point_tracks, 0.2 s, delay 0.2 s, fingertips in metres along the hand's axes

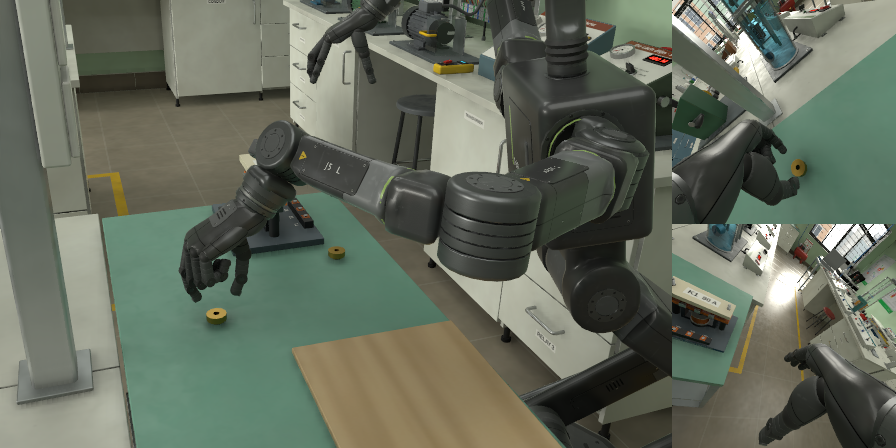R 13 -295 1434, -2 91 42, -100 -2 -1, 96, tips 15 -12 123, 21 106 124, 4 106 125, -13 107 122, -28 104 102. L -167 92 989, -2 91 42, 94 -12 31, 24, tips 15 -20 124, 15 -74 125, 6 -44 74, -10 -40 66, -22 -39 60. Base. Camera 556, 2 -91 -42
0: (343.0, 15.2, 1.384)
1: (370.4, 77.0, 1.435)
2: (312.9, 76.0, 1.434)
3 thumb: (0.015, -0.012, 0.123)
4 index: (0.021, 0.106, 0.124)
5 middle: (0.004, 0.106, 0.125)
6 ring: (-0.013, 0.107, 0.122)
7 little: (-0.028, 0.104, 0.102)
10: (210.6, 210.0, 0.938)
11: (230.9, 286.5, 0.996)
12: (199.2, 291.3, 0.982)
13 thumb: (0.015, -0.020, 0.124)
14 index: (0.015, -0.074, 0.125)
15 middle: (0.006, -0.044, 0.074)
16 ring: (-0.010, -0.040, 0.066)
17 little: (-0.022, -0.039, 0.060)
base: (0.000, 0.000, 0.000)

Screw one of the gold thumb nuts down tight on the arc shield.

10: (211.3, 228.8, 0.950)
11: (230.7, 303.5, 1.007)
12: (200.6, 308.3, 0.994)
13 thumb: (0.015, -0.022, 0.124)
14 index: (0.015, -0.072, 0.125)
16 ring: (-0.011, -0.040, 0.066)
17 little: (-0.021, -0.039, 0.059)
